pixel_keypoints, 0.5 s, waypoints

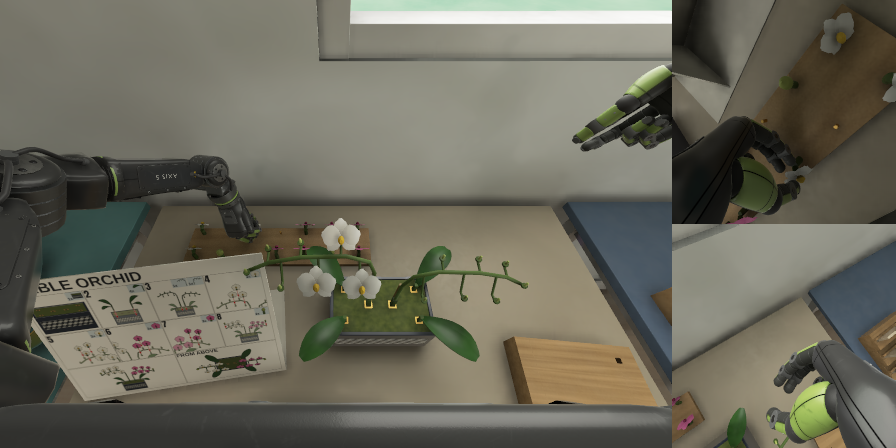R 366 -127 397, -55 50 67, 74 -7 66, 25, tips 15 27 124, 23 67 125, 6 67 125, -10 40 66, -21 39 60. L -237 3 768, 26 6 96, 1 -100 6, 16, tips 15 -31 125, 23 -62 125, 6 -62 125, -10 -41 65, -21 -39 59. Base. Head 0 54. Camera 684, 0 -58 -81

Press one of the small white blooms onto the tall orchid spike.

R862260499746365495750372503t500500499i500500500m500499500r500500500l500500499 L388496501416494500416506501t500493500i500505500m500505500r500500500l500500500 B500500500
